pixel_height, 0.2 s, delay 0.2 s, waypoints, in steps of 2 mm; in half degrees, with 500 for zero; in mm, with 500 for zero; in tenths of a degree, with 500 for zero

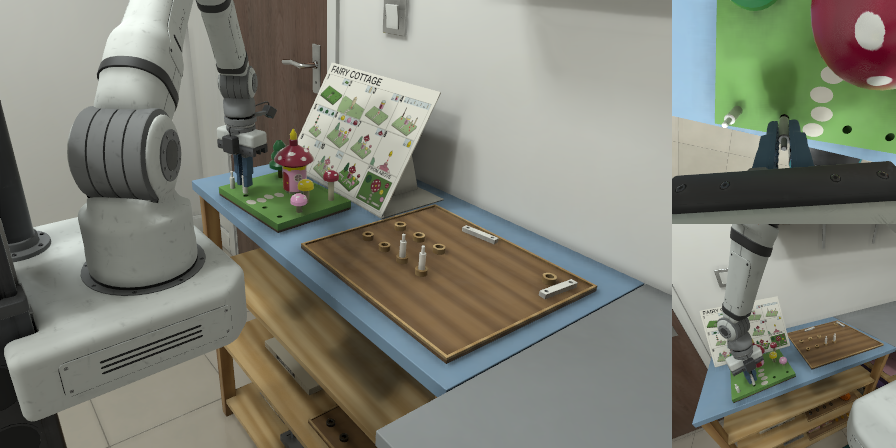R -207 479 1211, 0 100 1, 81 1 -59, 10. Base. Camera 1342, 0 44 90, 100 -1 0

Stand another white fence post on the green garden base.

R244184425500501500490 B500500500
